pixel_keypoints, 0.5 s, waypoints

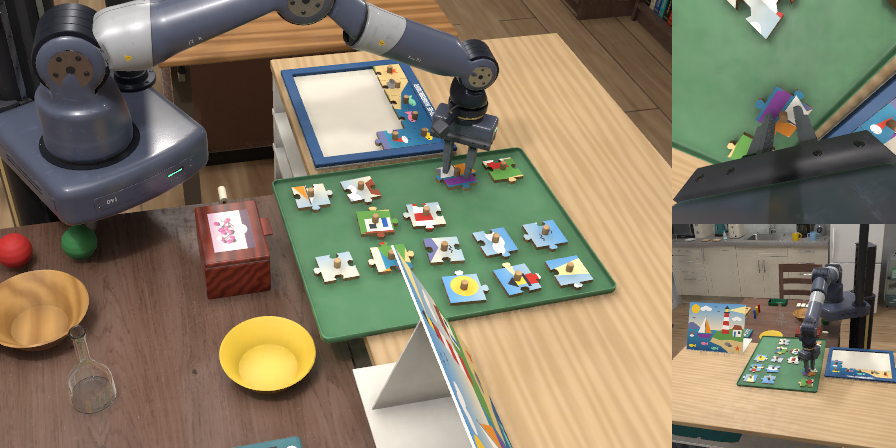R 227 -104 1614, -4 74 67, -93 -28 26, 30. Base. Camera 1011, 3 -75 -66

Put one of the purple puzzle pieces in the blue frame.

R628337500624418502614414497 B500500500
